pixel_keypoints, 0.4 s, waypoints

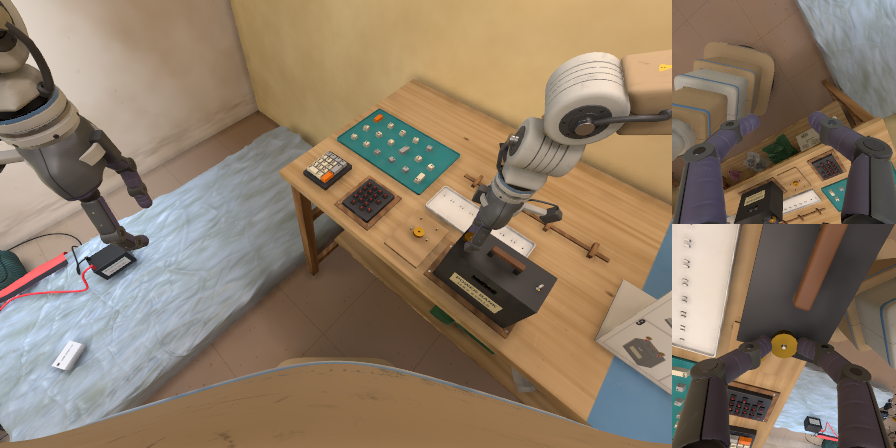R 273 26 575, 0 54 84, -46 75 -47, 20, tips 0 -19 146, 0 18 146. L -261 -8 384, 0 54 84, -26 -82 52, 47, tips 0 32 146, 0 -32 147. Base. Head 0 57. Camera 643, 0 -54 -84

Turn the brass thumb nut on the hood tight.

R663464499640516484629519514t500511496i500485494 L235390500307463497303519503t500500500i500500500 B500500500
